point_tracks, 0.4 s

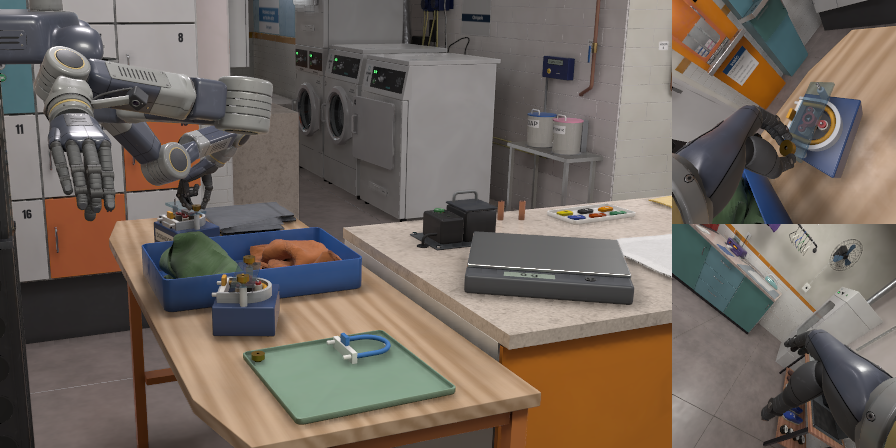R -317 -22 1142, 10 99 -7, 42 -11 -90, 96, tips 15 -12 123, 21 106 124, 4 106 125, -13 107 122, -28 104 102. L -386 -54 2378, -1 97 26, 100 1 -1, 19, tips 15 -29 124, 24 -63 125, 6 -64 125, -10 -40 65, -21 -39 58. Base. Camera 699, 1 -97 -26
0: (88.8, 117.5, 1.151)
1: (89.0, 211.6, 1.195)
2: (103.5, 200.7, 1.090)
3: (0.015, -0.012, 0.123)
4: (0.021, 0.106, 0.124)
5: (0.004, 0.106, 0.125)
6: (-0.013, 0.107, 0.122)
7: (-0.028, 0.104, 0.102)
10: (194.1, 160.8, 2.348)
11: (202.6, 203.6, 2.378)
12: (188.5, 203.4, 2.379)
13: (0.015, -0.029, 0.124)
14: (0.024, -0.063, 0.125)
15: (0.006, -0.064, 0.125)
16: (-0.010, -0.040, 0.065)
17: (-0.021, -0.039, 0.058)
base: (0.000, 0.000, 0.000)

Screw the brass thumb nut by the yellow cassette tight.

0: (88.5, 117.7, 1.150)
1: (88.6, 211.9, 1.194)
2: (103.2, 201.0, 1.089)
10: (194.1, 160.6, 2.348)
11: (198.6, 204.0, 2.371)
12: (192.8, 202.7, 2.386)
13: (0.016, -0.038, 0.122)
14: (0.023, -0.059, 0.124)
15: (0.006, -0.059, 0.123)
16: (-0.010, -0.040, 0.061)
17: (-0.021, -0.039, 0.055)
